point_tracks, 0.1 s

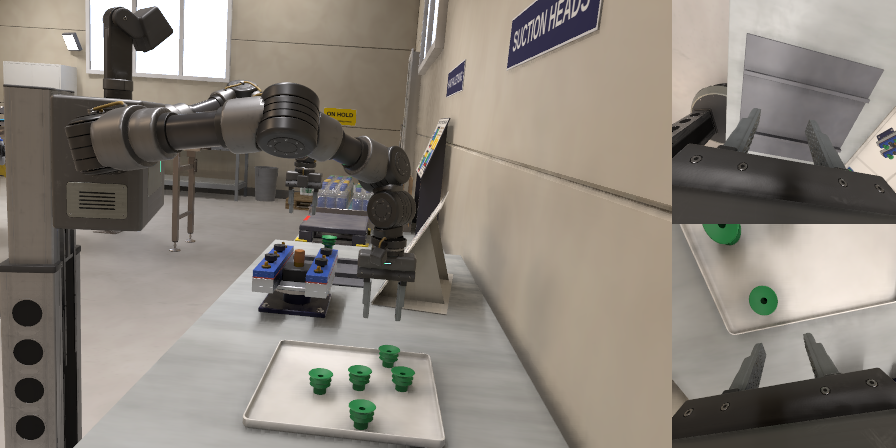R 91 175 1138, -7 98 18, -100 -8 5, 52. L -106 -44 1817, -7 98 17, 99 9 -7, 61. Base. Camera 450, 7 -98 -18
0: (386.5, 252.6, 1.116)
1: (399.2, 313.2, 1.136)
2: (363.0, 309.8, 1.140)
10: (303.8, 171.3, 1.796)
11: (314.2, 210.2, 1.814)
12: (288.8, 208.1, 1.820)
base: (0.000, 0.000, 0.000)

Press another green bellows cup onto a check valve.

0: (393.1, 265.5, 1.079)
1: (406.7, 327.7, 1.099)
2: (369.2, 324.7, 1.101)
10: (303.8, 171.4, 1.796)
11: (314.2, 210.3, 1.814)
12: (288.8, 208.2, 1.820)
